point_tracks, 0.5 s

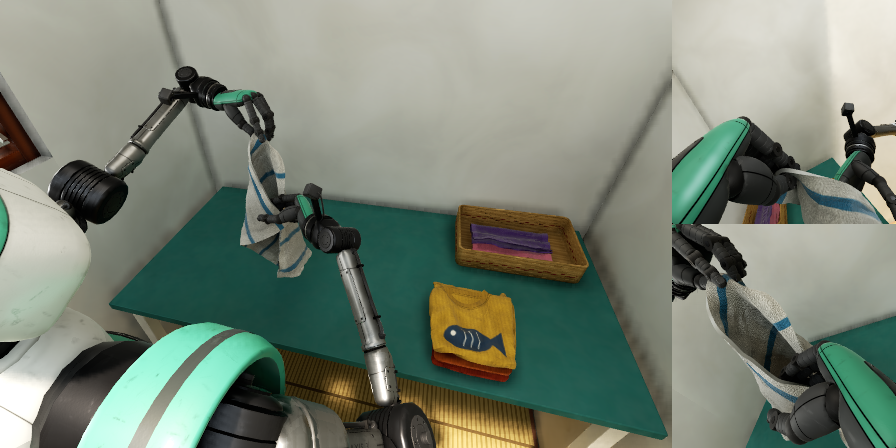R -158 -27 766, -94 10 33, 21 -61 76, 24, tips 15 27 124, 21 66 125, 4 67 125, -13 67 122, -28 68 109. L -162 -193 744, 54 82 17, -72 36 59, 0, tips 15 -40 125, 25 -49 125, 3 -48 126, -12 -47 122, -27 -49 110. Base. Camera 1651, -4 -78 -62
0: (313.9, 205.1, 0.726)
1: (261.9, 217.0, 0.749)
2: (269.0, 205.6, 0.783)
3: (0.015, 0.027, 0.124)
4: (0.021, 0.066, 0.125)
5: (0.004, 0.067, 0.125)
6: (-0.013, 0.067, 0.122)
7: (-0.028, 0.068, 0.109)
10: (229.3, 87.0, 0.724)
11: (258.9, 137.8, 0.750)
12: (264.3, 133.2, 0.738)
13: (0.015, -0.040, 0.125)
14: (0.025, -0.049, 0.125)
15: (0.003, -0.048, 0.126)
16: (-0.012, -0.047, 0.122)
17: (-0.027, -0.049, 0.110)
base: (0.000, 0.000, 0.000)

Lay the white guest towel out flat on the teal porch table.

0: (316.0, 208.8, 0.728)
1: (264.1, 220.2, 0.752)
2: (271.2, 208.8, 0.786)
10: (229.2, 86.9, 0.724)
11: (258.8, 137.8, 0.750)
12: (264.2, 133.1, 0.738)
13: (0.018, -0.065, 0.114)
14: (0.019, -0.035, 0.119)
15: (0.004, -0.041, 0.122)
16: (-0.012, -0.048, 0.122)
